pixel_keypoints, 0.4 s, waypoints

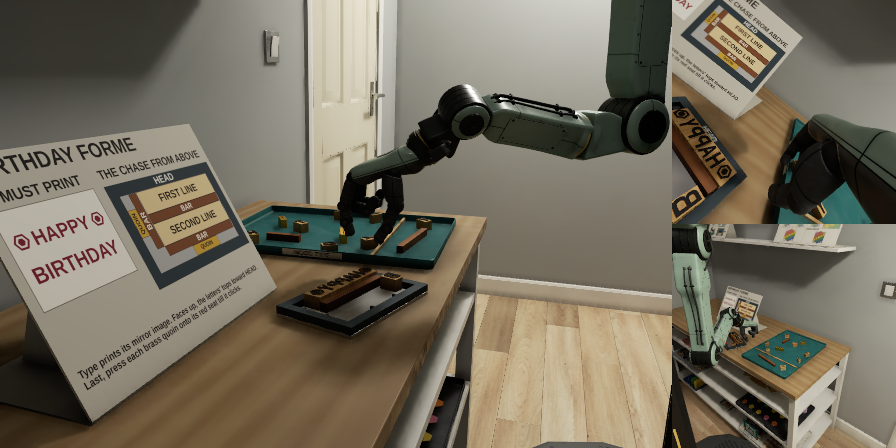R 51 11 1072, -15 94 30, -93 -24 27, 19, tips 20 29 149, 20 83 150, 8 52 89, -13 48 79. Base. Camera 349, 0 -97 -24

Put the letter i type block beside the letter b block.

R517387646519477643500474628t500500500i500500500m500500500r500500500 B500500500
